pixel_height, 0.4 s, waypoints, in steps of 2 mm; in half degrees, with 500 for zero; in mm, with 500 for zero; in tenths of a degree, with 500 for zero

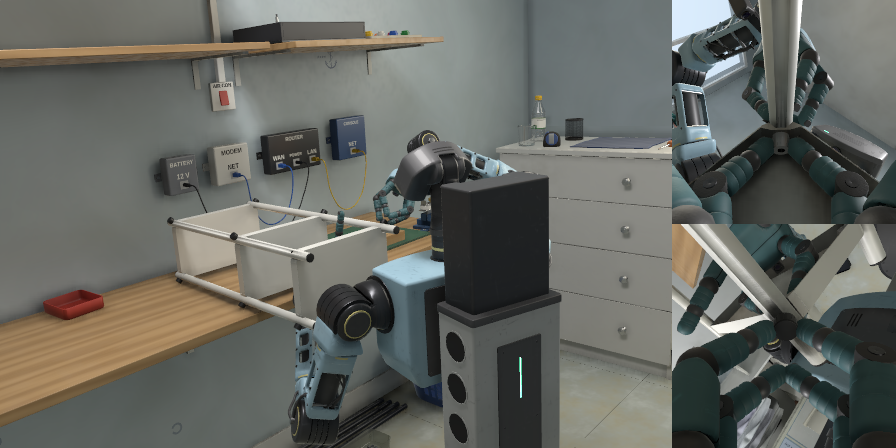R 96 345 1486, -51 67 -54, 83 56 -8, 11, tips 18 -12 130, 19 15 131, -19 7 128, -19 -5 127. L 54 386 1495, 72 -68 14, -55 -68 -49, 112, tips 19 92 115, 19 -92 115, -19 -14 131, -19 10 131. Base. Camera 1346, -2 23 97, 100 8 0

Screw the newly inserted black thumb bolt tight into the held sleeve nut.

R380213503434590440489t500515493i500477489m500487493r500513493 L369233480i500500500m500512496r500488494 B500500500
